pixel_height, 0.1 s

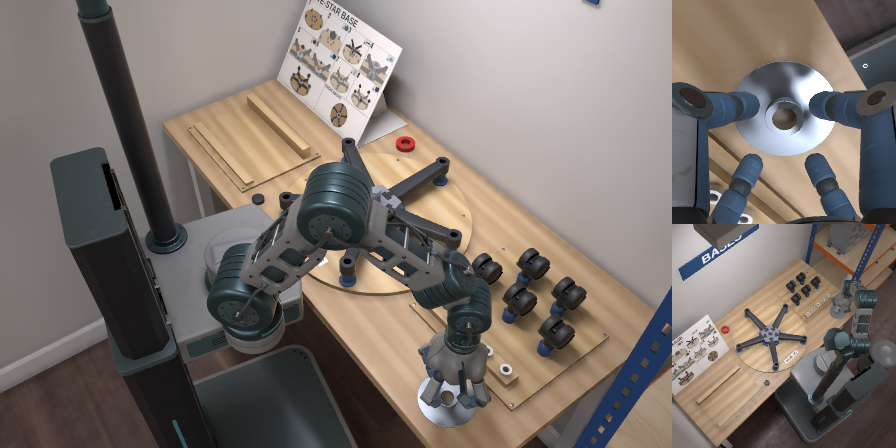R 201 1081 590, 0 100 1, -67 0 74, 63, tips 0 -41 157, 42 0 157, 0 41 157, -41 0 157. Base. Camera 1130, -1 73 68, 100 1 0

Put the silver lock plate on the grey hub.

R448389030500500500491t500505499i492500498m500492498r508500498
